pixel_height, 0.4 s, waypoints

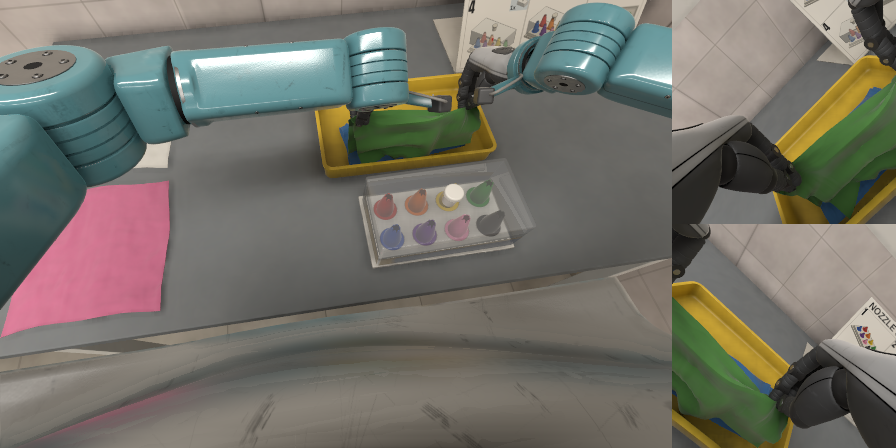R 227 426 415, -1 100 5, -13 -5 99, 0, tips 11 51 120, 22 51 124, 4 62 124. L 44 429 391, -1 100 4, 8 4 -100, 0, tips 11 -46 125, 21 -44 123, 3 -57 126. Base. Head -9 66. Camera 546, 0 91 41, 100 0 0

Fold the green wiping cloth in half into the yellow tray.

R462106106500500500500t507519490i498486493m501492497 L359114107500502500500t507466483i497518490m502515493 B500500500 E500500
